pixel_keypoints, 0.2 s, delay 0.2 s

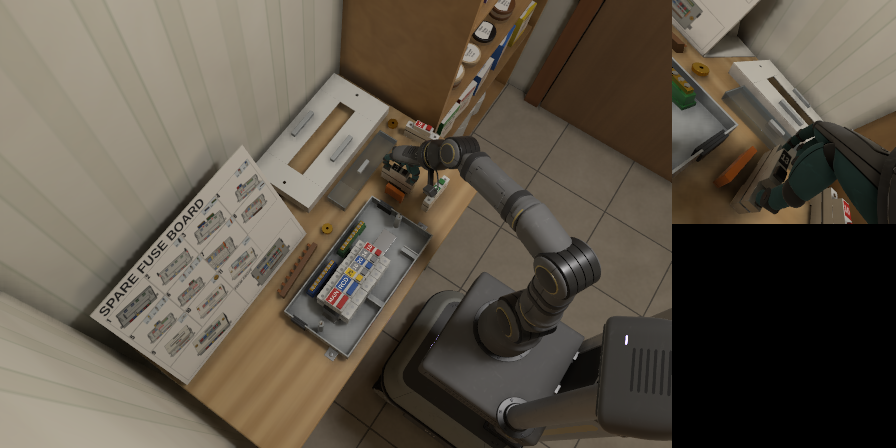R 148 -122 1372, -3 37 93, -82 -55 19, 39, tips 13 4 104, 13 75 105, 5 36 62. Base. Camera 1290, 3 -37 -93

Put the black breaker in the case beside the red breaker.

R570383500572429501553412500t500505500i500494500m500501500 B500500500
